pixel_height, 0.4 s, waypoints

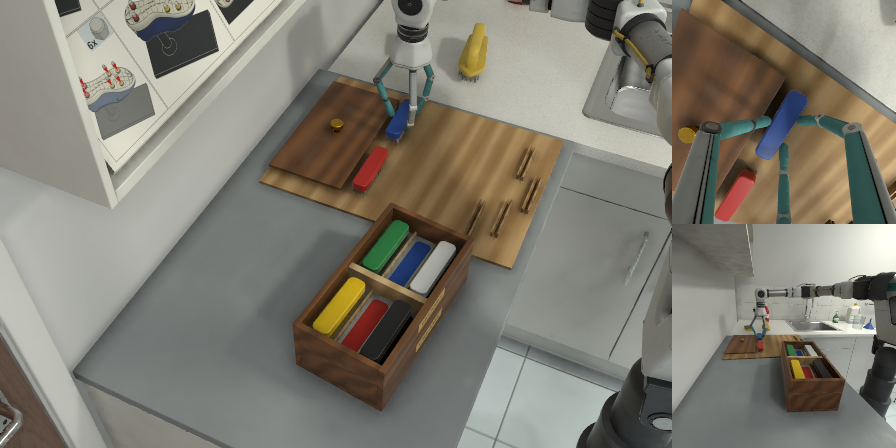R 144 1045 1253, 0 100 0, 92 0 -40, 46, tips 0 -29 200, 26 15 200, -26 15 200. Base. Camera 1087, 0 74 67, 100 0 0

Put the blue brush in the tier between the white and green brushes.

R404115042500500500493t500501500i494497500m502500500 B500500500
